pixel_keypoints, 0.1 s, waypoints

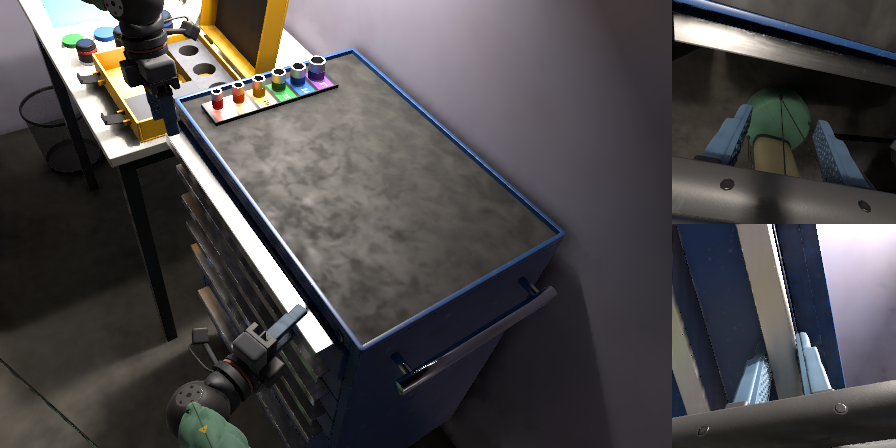R -62 153 889, 63 -54 55, 9 -66 -75, 24. L -296 -180 952, 3 77 63, 56 51 -65, 60. Base. Camera 1688, 9 -66 -75

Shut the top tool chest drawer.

R416710508467642502469626512 L313244501 B500500500
